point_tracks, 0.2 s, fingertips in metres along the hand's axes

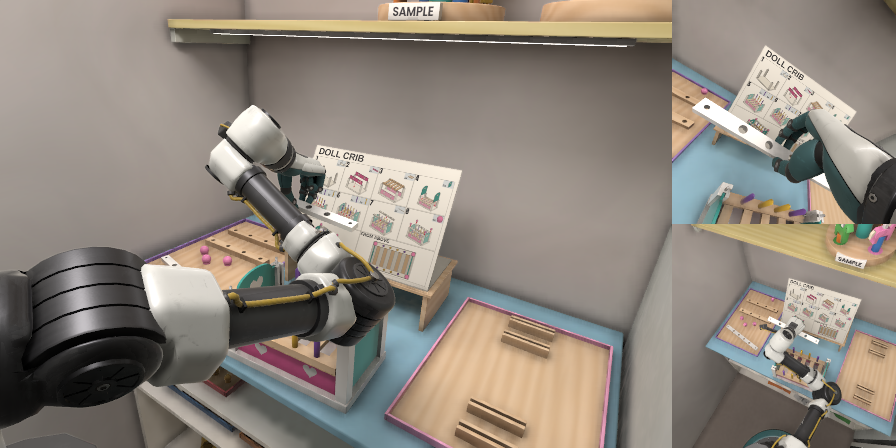R -75 -46 875, 3 81 59, 60 -48 64, 18, tips 15 30 124, 24 63 126, 6 63 125, -10 43 56, -22 42 51. Base. Camera 601, 3 -92 -40
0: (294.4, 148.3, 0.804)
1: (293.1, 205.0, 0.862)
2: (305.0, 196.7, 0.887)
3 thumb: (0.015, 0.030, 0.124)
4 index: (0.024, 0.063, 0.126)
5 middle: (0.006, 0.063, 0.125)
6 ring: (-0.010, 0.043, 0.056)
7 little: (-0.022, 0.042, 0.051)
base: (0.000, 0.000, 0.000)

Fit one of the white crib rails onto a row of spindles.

0: (294.5, 148.0, 0.802)
1: (295.5, 203.2, 0.865)
2: (302.9, 198.1, 0.880)
3 thumb: (0.016, 0.041, 0.121)
4 index: (0.024, 0.058, 0.124)
5 middle: (0.006, 0.057, 0.122)
6 ring: (-0.010, 0.042, 0.056)
7 little: (-0.021, 0.041, 0.052)
base: (-0.051, 0.010, -0.014)
